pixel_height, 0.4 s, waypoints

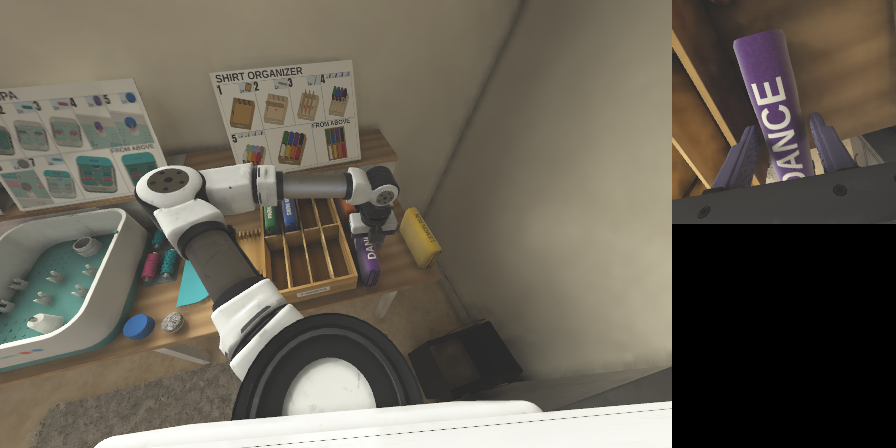R 92 540 352, 0 100 0, 99 0 12, 50. Base. Camera 643, 0 78 62, 100 0 0

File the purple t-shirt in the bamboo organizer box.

R367245098500500500476 B500500500
